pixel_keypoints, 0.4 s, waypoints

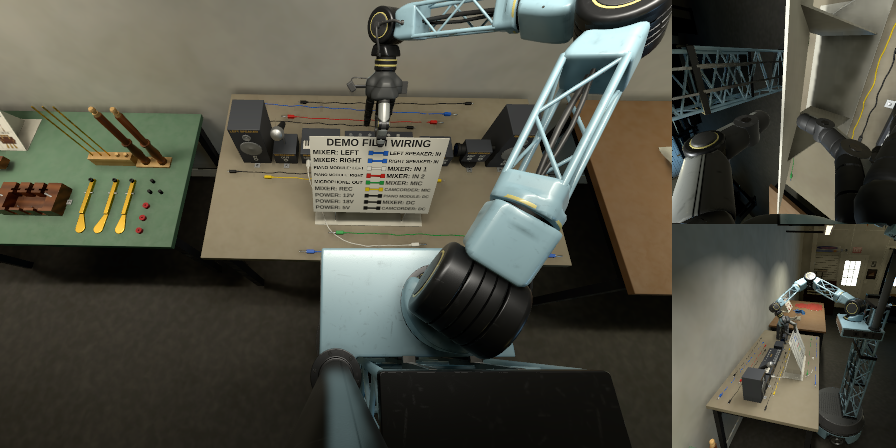R 130 -263 907, -1 86 51, 2 -51 86, 33, tips 0 -30 175, 30 125 157, 0 26 178, -30 124 157. Base. Head 0 69. Camera 1113, 0 -36 -93

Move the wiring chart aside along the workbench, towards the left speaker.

R545316516542382520541376511t500505499i500498503m500491498r500499500 E500499
